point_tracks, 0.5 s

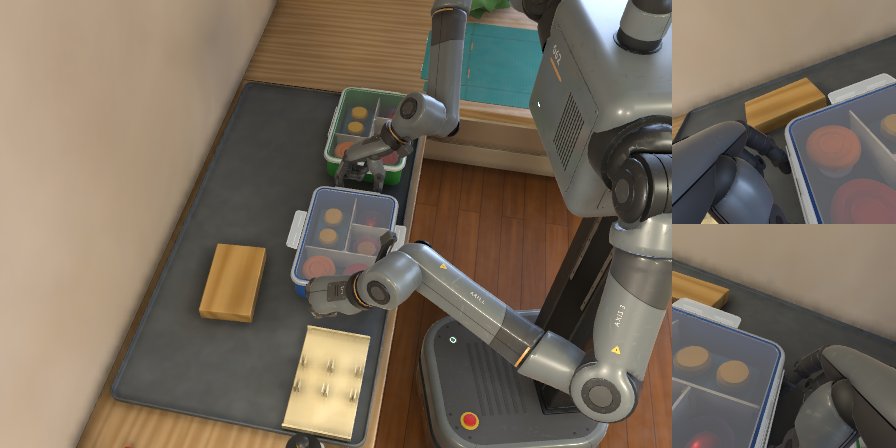R 48 -72 1436, -7 83 56, -95 -23 23, 33, tips 16 12 124, 27 80 125, 6 44 75, -13 40 66. L -6 144 1261, 5 37 93, 100 3 -7, 35, tips 15 -10 124, 26 -78 125, 6 -44 73, -13 -40 65. Camera 1126, 0 -63 -78
0: (362.6, 138.8, 1.369)
1: (369.6, 191.8, 1.430)
2: (345.9, 186.4, 1.442)
3: (0.016, 0.012, 0.124)
4: (0.027, 0.080, 0.125)
5: (0.006, 0.044, 0.075)
6: (-0.013, 0.040, 0.066)
10: (327.8, 281.3, 1.150)
11: (346.5, 300.2, 1.259)
12: (317.2, 299.2, 1.263)
13: (0.015, -0.010, 0.124)
14: (0.026, -0.078, 0.125)
15: (0.006, -0.044, 0.073)
16: (-0.013, -0.040, 0.065)

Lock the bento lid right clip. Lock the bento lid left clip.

0: (362.1, 140.9, 1.364)
1: (369.1, 194.3, 1.425)
2: (345.3, 188.9, 1.437)
3: (0.021, 0.013, 0.123)
4: (0.026, 0.080, 0.125)
10: (328.2, 277.9, 1.155)
11: (346.9, 296.6, 1.264)
12: (318.1, 295.5, 1.268)
13: (0.017, -0.010, 0.124)
14: (0.027, -0.078, 0.125)
